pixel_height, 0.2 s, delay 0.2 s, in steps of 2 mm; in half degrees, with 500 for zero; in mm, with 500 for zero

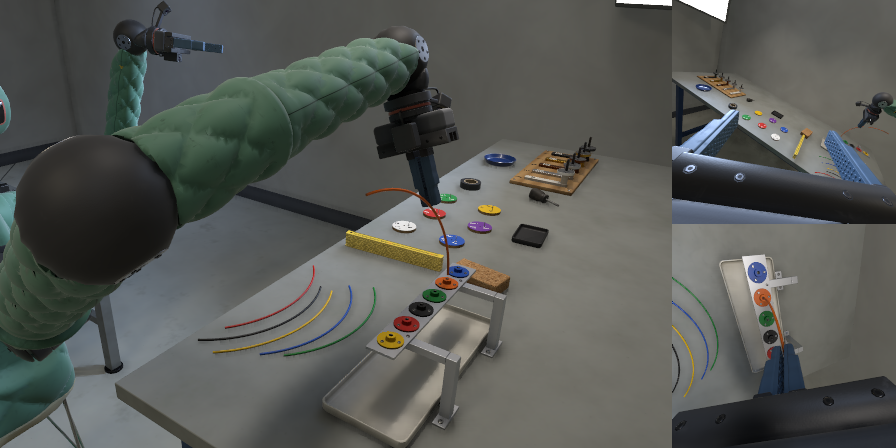R 147 288 747, 27 92 -28, 82 -37 -44, 3. L -314 152 1408, 98 7 -18, -16 -15 -97, 110. Camera 1408, 1 41 91, 100 -2 0

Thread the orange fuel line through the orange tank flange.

R428197559500500500497 L208046628500500500500
